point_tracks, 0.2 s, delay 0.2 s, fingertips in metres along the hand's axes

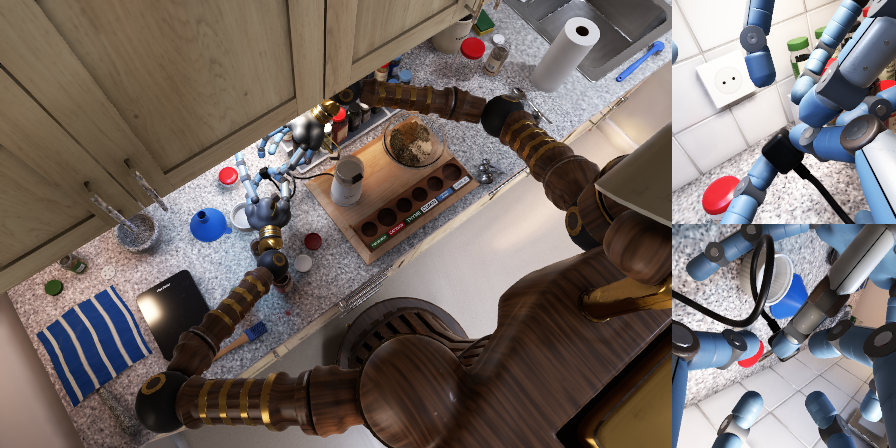R -171 -182 1263, -69 57 44, -69 -33 -65, 63, tips 0 -41 179, 41 0 179, 0 41 179, -40 0 179. L -203 -139 1283, -14 -87 47, 87 -34 -36, 19, tips 0 20 178, 116 0 177, 0 -19 178, -116 0 177. Base. Camera 1333, 3 -34 -94
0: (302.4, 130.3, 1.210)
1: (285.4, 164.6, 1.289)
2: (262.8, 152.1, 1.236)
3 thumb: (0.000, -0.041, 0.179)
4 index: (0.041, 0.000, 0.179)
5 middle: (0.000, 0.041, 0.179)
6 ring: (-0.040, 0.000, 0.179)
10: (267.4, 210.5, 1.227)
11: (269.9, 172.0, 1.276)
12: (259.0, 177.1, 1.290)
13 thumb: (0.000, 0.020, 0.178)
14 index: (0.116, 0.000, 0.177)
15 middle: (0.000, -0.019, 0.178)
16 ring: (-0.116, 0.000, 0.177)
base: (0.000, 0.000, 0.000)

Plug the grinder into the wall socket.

0: (316.1, 125.7, 1.210)
1: (295.9, 159.0, 1.284)
2: (278.1, 148.8, 1.239)
3 thumb: (0.000, -0.033, 0.176)
4 index: (0.029, 0.000, 0.175)
5 middle: (0.000, 0.029, 0.175)
6 ring: (-0.029, 0.000, 0.175)
10: (262.9, 211.5, 1.228)
11: (263.0, 174.0, 1.280)
12: (256.2, 177.3, 1.288)
13 thumb: (0.000, -0.010, 0.158)
15 middle: (0.000, 0.023, 0.146)
16 ring: (-0.115, 0.000, 0.177)
